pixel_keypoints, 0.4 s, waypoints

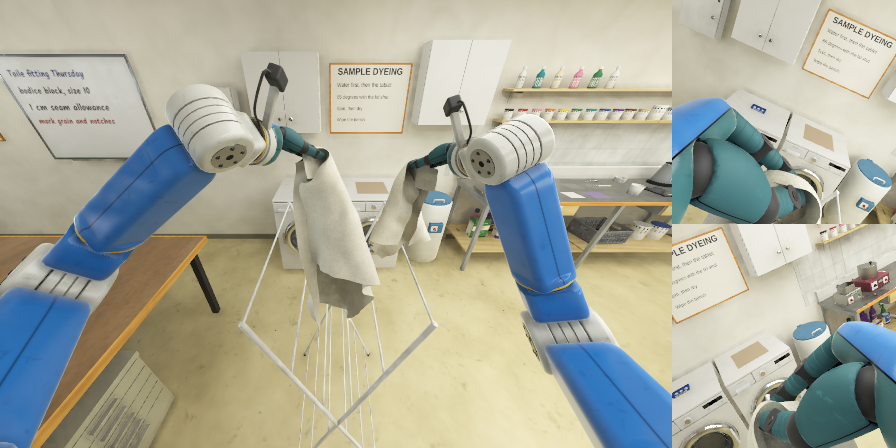R 184 -136 512, -59 6 81, 74 -35 57, 0, tips 17 41 124, 17 55 125, 6 45 63. L -37 -141 449, 78 13 62, 51 46 -73, 0, tips 14 -42 123, 17 -56 125, 6 -45 62. Base. Head 0 32. Camera 1743, 0 -85 -53

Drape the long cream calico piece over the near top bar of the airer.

R636383495t500512496i502485494m500500500 L422359494483395495479392495t502488496i501515493m500499500 B500500500 E501500
